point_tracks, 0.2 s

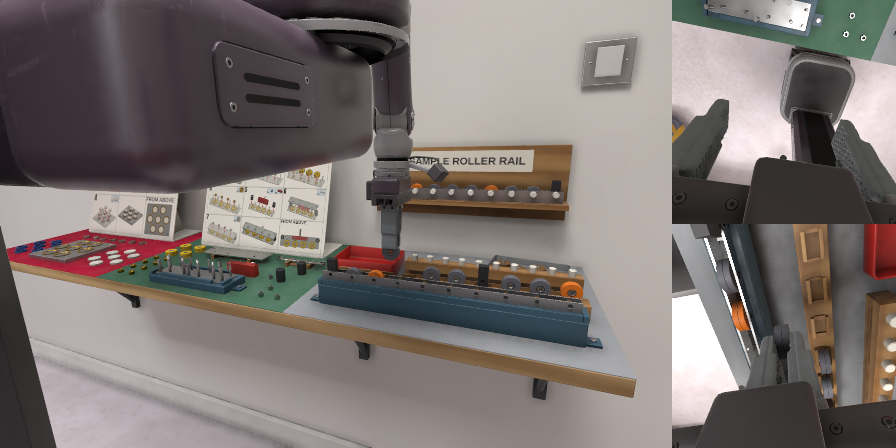R 105 33 717, 1 98 19, 41 -17 89, 12. L -305 -144 701, 4 97 23, 91 6 -40, 94. Base. Camera 326, -4 -97 -24
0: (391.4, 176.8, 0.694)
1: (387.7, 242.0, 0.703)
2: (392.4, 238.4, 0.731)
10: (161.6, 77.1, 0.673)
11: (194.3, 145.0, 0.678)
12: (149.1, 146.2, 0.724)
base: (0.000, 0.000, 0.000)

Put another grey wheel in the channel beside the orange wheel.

0: (399.2, 180.0, 0.671)
1: (394.5, 247.3, 0.674)
2: (397.4, 245.9, 0.692)
10: (161.8, 77.0, 0.673)
11: (194.5, 145.0, 0.678)
12: (149.3, 146.1, 0.724)
